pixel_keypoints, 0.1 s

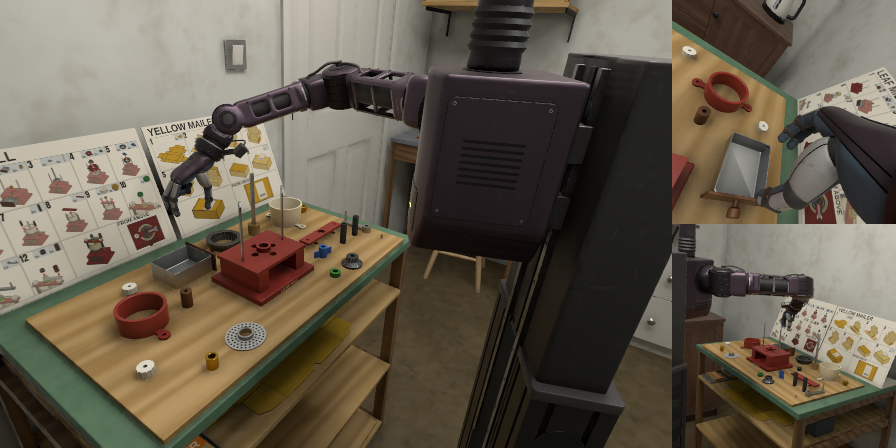R -310 -36 863, -5 91 42, -80 21 -56, 55, tips 12 6 104, 20 73 105, 5 73 105, -9 34 56, -18 33 50. Base. Camera 523, 5 -90 -43

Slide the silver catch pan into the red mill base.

R355410532376481535345494527t500500500i500500500m500500500r500500500l500500500 B500500500
